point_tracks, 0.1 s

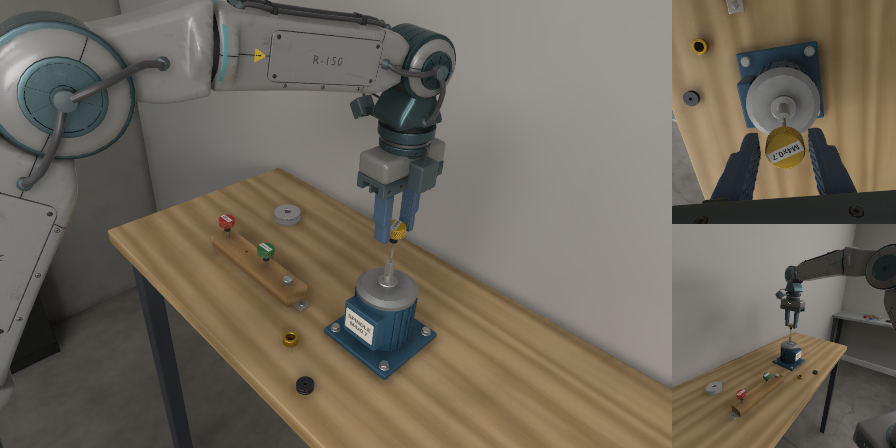R 80 4 666, -3 83 56, 76 -34 56, 38. Base. Camera 1437, 5 -83 -55
0: (403.5, 145.6, 0.599)
1: (378.7, 233.4, 0.650)
2: (407.8, 218.7, 0.682)
base: (0.000, 0.000, 0.000)

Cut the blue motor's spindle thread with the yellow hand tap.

0: (402.9, 145.7, 0.599)
1: (373.1, 227.7, 0.661)
2: (413.7, 224.2, 0.671)
